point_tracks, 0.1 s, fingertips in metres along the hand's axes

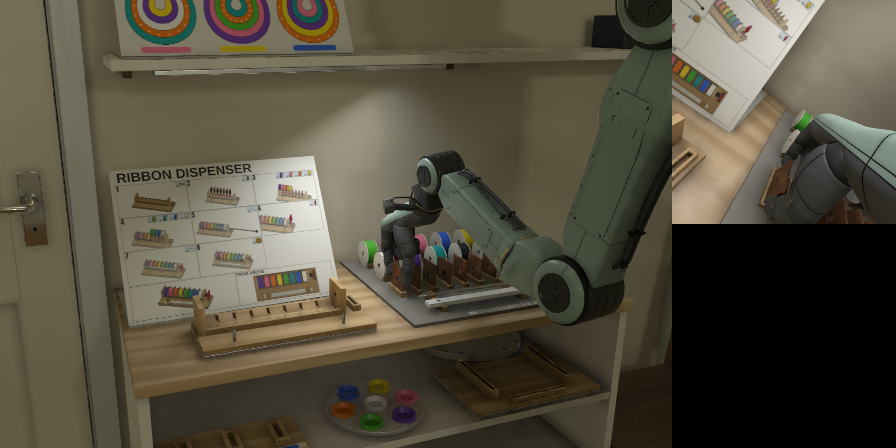R 127 97 1415, 0 96 28, -35 -26 90, 29, tips 19 22 149, 20 89 150, 8 52 89, -13 49 79. Base. Camera 542, 0 -96 -28
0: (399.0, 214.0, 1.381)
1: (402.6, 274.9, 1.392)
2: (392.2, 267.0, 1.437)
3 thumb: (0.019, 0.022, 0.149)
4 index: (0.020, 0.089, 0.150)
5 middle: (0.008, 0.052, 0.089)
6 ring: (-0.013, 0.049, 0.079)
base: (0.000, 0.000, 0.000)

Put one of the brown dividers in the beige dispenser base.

0: (399.1, 211.1, 1.380)
1: (400.9, 270.8, 1.398)
2: (394.0, 265.6, 1.428)
3 thumb: (0.021, 0.034, 0.147)
4 index: (0.021, 0.079, 0.148)
5 middle: (0.008, 0.051, 0.086)
6 ring: (-0.013, 0.048, 0.076)
base: (0.000, 0.000, -0.001)
